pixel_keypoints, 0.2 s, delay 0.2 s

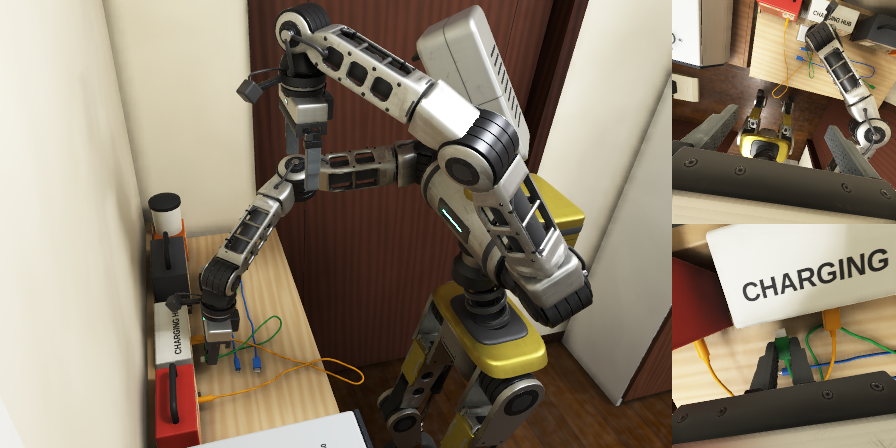R -261 275 1124, -21 83 51, -29 -55 78, 16. L -55 -96 851, -5 82 57, -30 -55 78, 110. Base. Camera 1777, 5 -82 -57

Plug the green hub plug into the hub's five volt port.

R374629499370699505369688494 L466301500 B500500500
